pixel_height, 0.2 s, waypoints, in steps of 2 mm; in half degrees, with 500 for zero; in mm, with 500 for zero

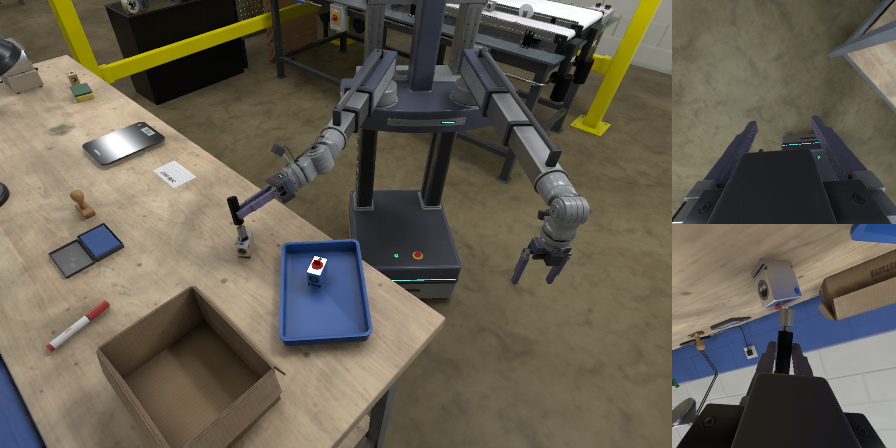R -225 648 713, -78 21 -59, 48 -40 -78, 23. L 511 836 662, 0 100 0, -100 0 -2, 80. Camera 1663, 0 69 72, 100 0 0

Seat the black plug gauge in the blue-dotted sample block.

R240214506512500507477 L532278414
